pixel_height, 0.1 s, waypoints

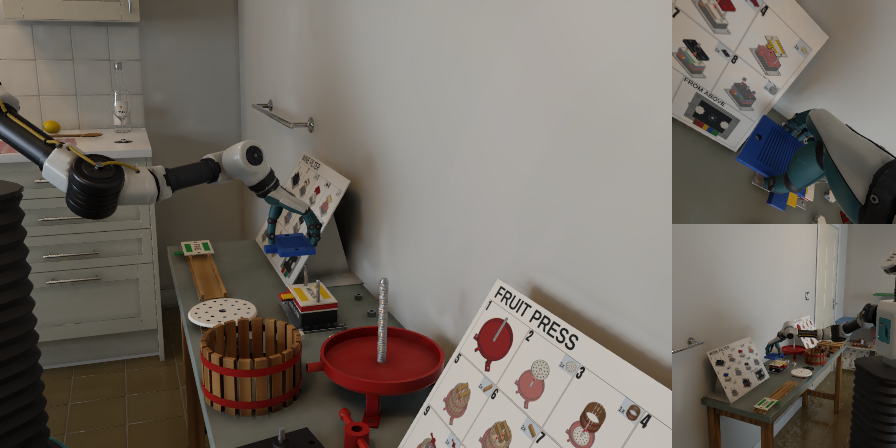R -96 452 1443, 0 100 0, 95 0 30, 75, tips 15 3 125, 21 92 126, 4 92 125, -13 92 122, -28 91 108. Base. Camera 596, 0 27 96, 100 -1 0

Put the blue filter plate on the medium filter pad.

R296245143500499499485t499523499i500491501m500491499r500496500l500501500 B500500500
